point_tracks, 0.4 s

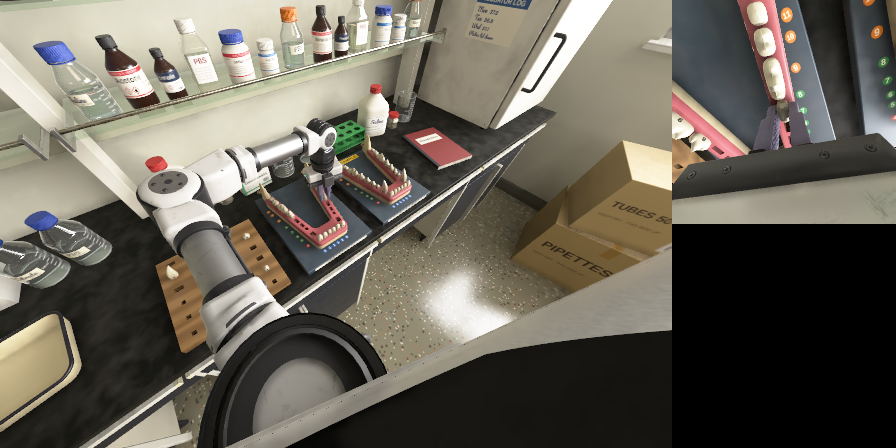R -40 -96 760, 0 61 79, 89 -37 28, 14. Base. Camera 611, 0 -61 -79
0: (321.6, 165.8, 0.665)
1: (318.7, 196.2, 0.755)
2: (327.8, 192.9, 0.765)
base: (0.000, 0.000, 0.000)

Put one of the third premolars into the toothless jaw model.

0: (321.6, 164.7, 0.662)
1: (316.6, 196.3, 0.750)
2: (329.9, 191.5, 0.764)
